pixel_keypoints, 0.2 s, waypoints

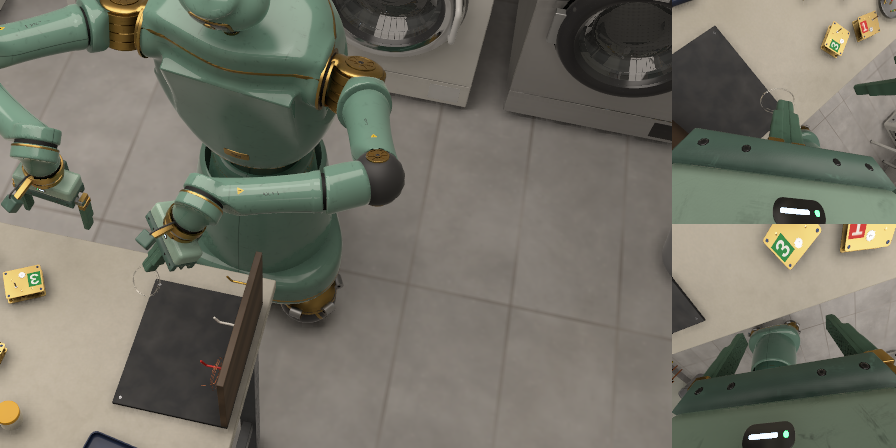R -514 -22 1800, -6 54 84, -95 -30 12, 110. L -326 70 1712, -53 53 66, -44 -84 32, 0. Camera 1659, 6 -54 -84

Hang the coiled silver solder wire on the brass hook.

R211425500 L349496491322544495327561492
